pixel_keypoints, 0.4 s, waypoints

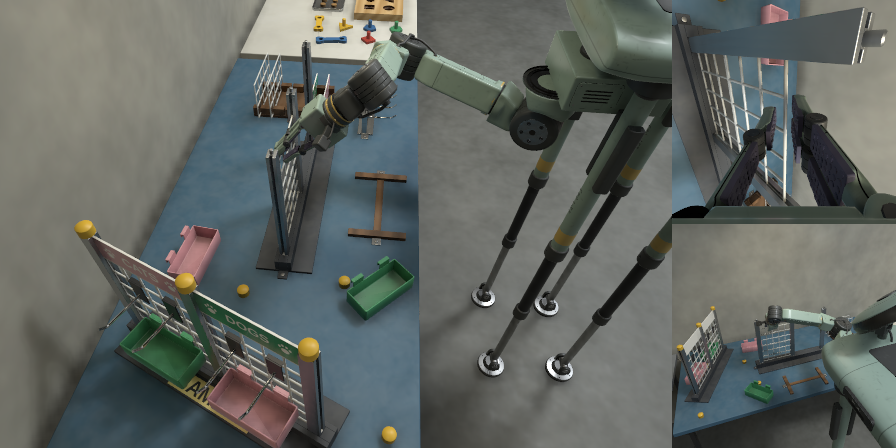R -107 -153 985, -71 40 58, -70 -53 -48, 16. Base. Camera 931, 0 -66 -75

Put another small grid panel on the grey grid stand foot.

R504322499 B500500500
